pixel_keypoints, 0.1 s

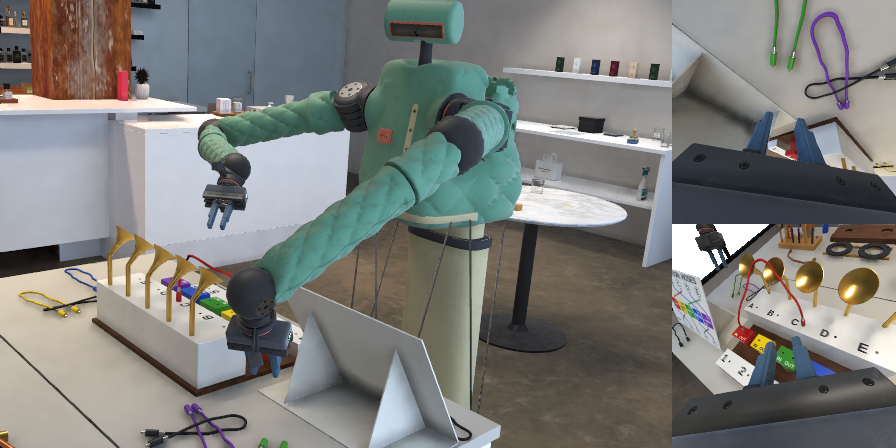R -314 0 1919, -14 75 -65, -99 -9 12, 23. L -134 272 1377, 4 74 67, -98 -11 18, 32. Base. Camera 780, 6 -97 -25

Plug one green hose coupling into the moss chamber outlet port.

R391449500 L422690509416745508442751508 B500500500
